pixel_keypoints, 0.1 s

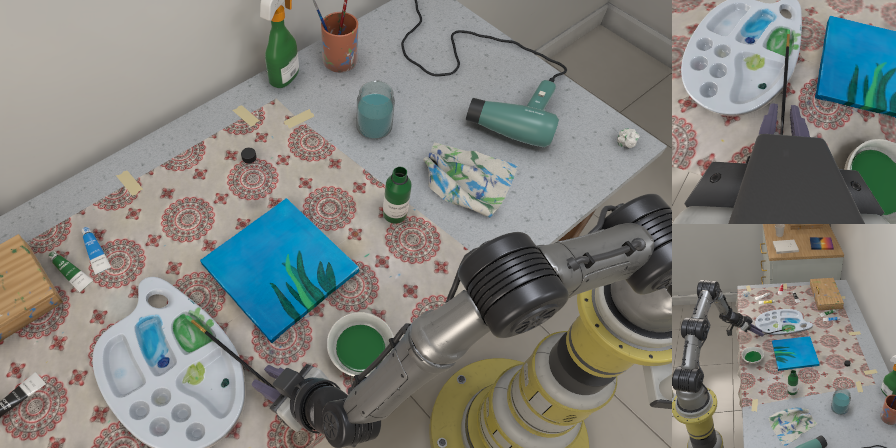R -110 243 917, -54 1 84, 62 -67 40, 18. Camera 937, -1 -53 -85

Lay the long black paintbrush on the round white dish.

R464755514418743513435714512
